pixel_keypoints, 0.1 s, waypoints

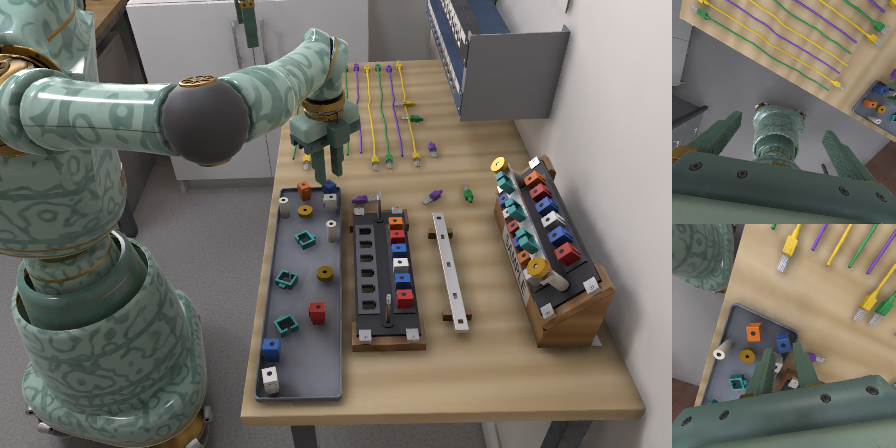R -13 -90 950, 5 74 67, 78 -45 44, 26. L -167 -368 1018, 4 74 67, 27 63 -72, 110. Camera 625, -4 -74 -67

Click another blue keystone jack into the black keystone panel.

R487335504482433503501417503 L401122499416227499406189499
